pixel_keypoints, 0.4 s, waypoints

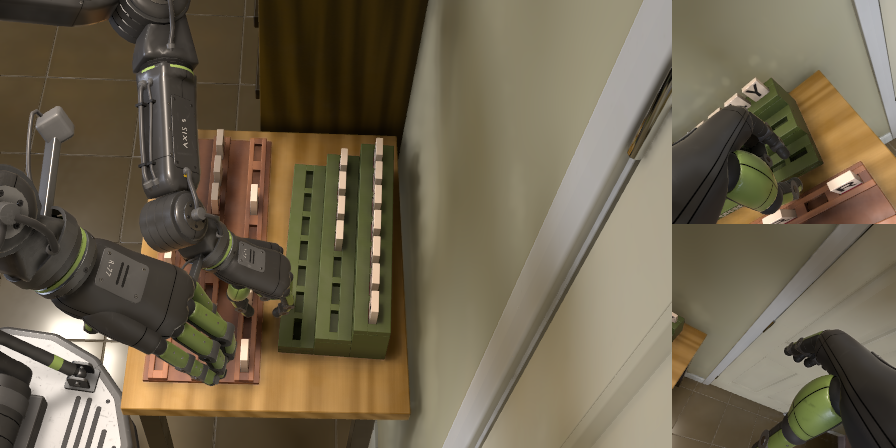R -159 97 819, -6 55 83, 99 14 -2, 96, tips 15 -12 123, 21 106 124, 4 106 125, -13 107 122, -28 104 102. L -101 119 1269, -5 54 84, -100 -3 -4, 13, tips 15 -27 124, 15 -67 125, 7 -43 74, -10 -40 65, -21 -40 59. Base. Camera 1235, 6 -55 -83

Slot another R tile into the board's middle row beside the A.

R307559500 L405613504398673503417674503t500500500i500500500m500500500r500500501l500500500 B500500500
